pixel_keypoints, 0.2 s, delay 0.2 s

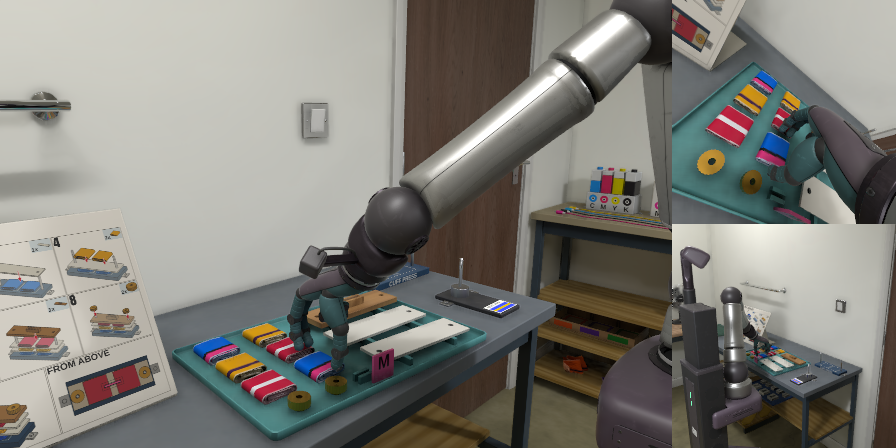R -23 173 721, -4 97 26, -65 -22 73, 56, tips 15 11 124, 24 82 125, 6 82 125, -10 40 66, -21 39 60. Base. Camera 355, 0 -98 -21

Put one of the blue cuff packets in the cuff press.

R486573498501711499469681495t500500500i500500500m500500500r500500500l500500500 B500500500
